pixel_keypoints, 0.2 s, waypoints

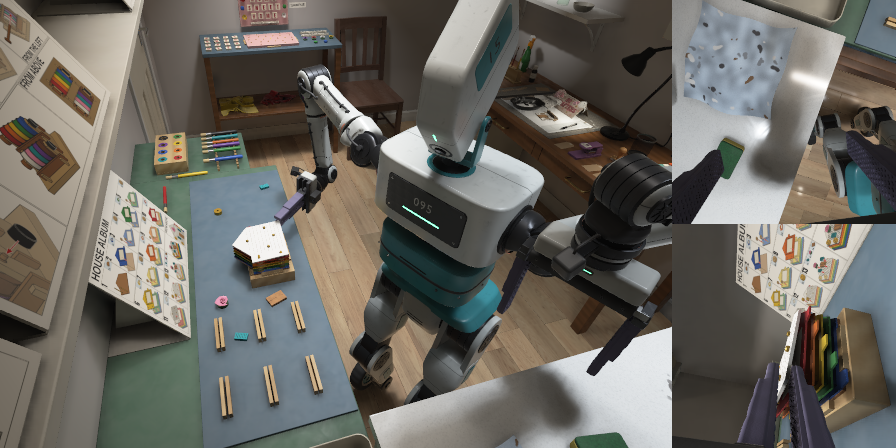R -167 -15 1228, -52 60 -61, -7 68 73, 12. L 311 159 607, -3 76 65, -68 -49 54, 128. Base. Camera 912, 3 -76 -65

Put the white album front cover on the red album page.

R466454505444481503444495508 L744578500 B500500500
